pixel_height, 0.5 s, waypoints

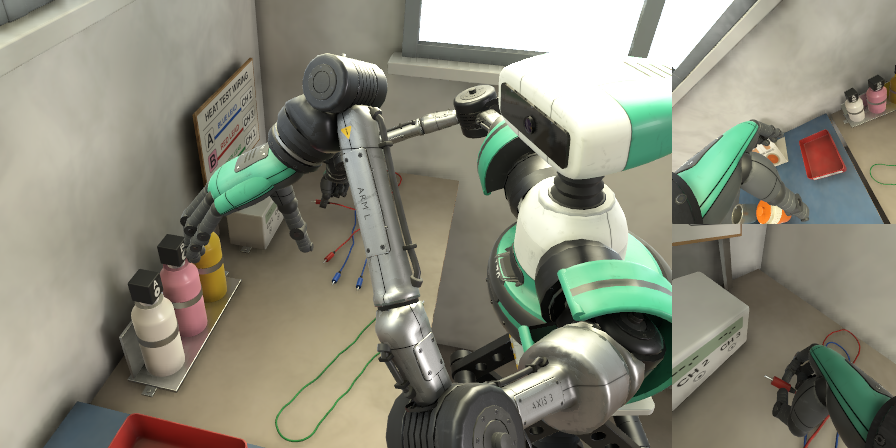R -36 933 1316, -23 96 -16, 10 18 98, 2, tips 18 34 106, 19 57 108, 6 45 63, -10 43 56, -22 42 51. L -95 420 524, 0 100 0, 100 0 -5, 96, tips 15 12 123, 21 -106 124, 4 -106 125, -13 -107 122, -28 -104 102. Base. Camera 989, 0 60 80, 100 0 0

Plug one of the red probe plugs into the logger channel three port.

R321212024498517499498t500503498i500496498m500500500r500500500l500500500 L251240569 B500500500
